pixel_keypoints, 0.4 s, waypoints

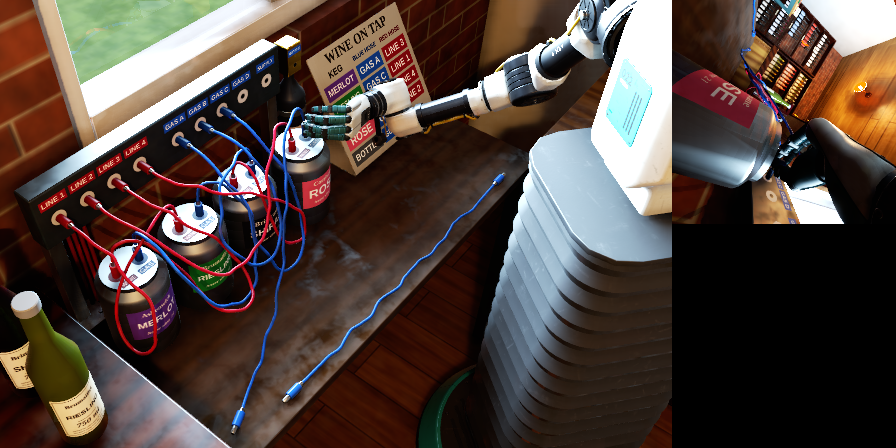R -56 -205 1548, -99 6 -10, 12 58 -81, 8, tips 13 35 125, 22 57 127, 4 58 126, -13 51 123, -28 49 110. Base. Camera 1187, 1 -69 -72

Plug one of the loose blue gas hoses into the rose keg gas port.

R529357505473357505475365508t507542478i497472488m501486493r501493497l500500500 B500500500
